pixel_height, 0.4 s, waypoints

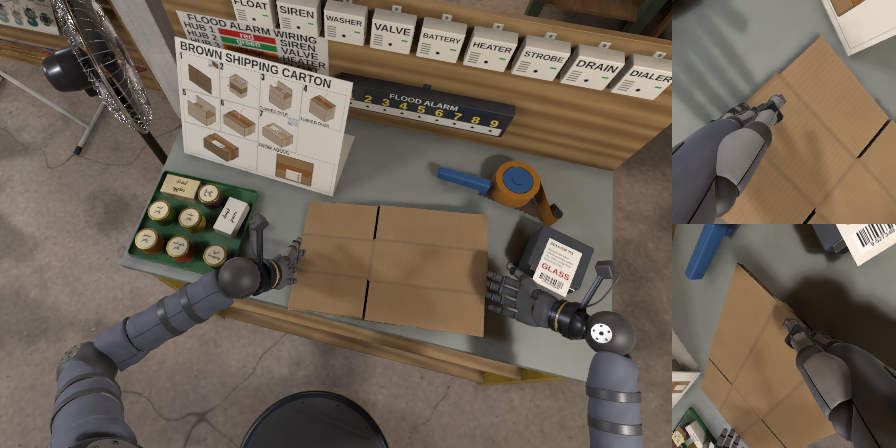R 290 829 209, -93 12 34, 24 91 35, 30, tips 56 104 74, 26 141 100, 4 156 99, -19 147 94, -40 123 85. L -35 894 264, 92 39 4, 37 -81 -45, 31, tips 56 -104 74, 27 -140 101, 4 -159 95, -18 -150 90, -40 -123 85. Base. Camera 992, -1 93 37, 100 1 0

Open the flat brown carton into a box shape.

R469276178500498500485t501500501i501503496m498487512r500487514l500500500 L326266097497502492485t501500500i500497496m497513514r497511512l500500500
